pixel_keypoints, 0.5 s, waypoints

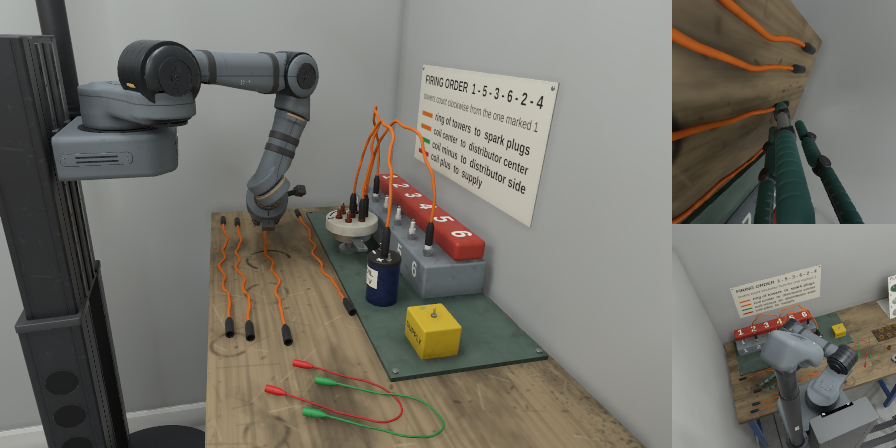R -197 -18 1288, -17 23 96, -89 -45 -5, 36. Base. Camera 515, 3 -93 -37

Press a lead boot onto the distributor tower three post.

R429477538435499534421488535 B500500500
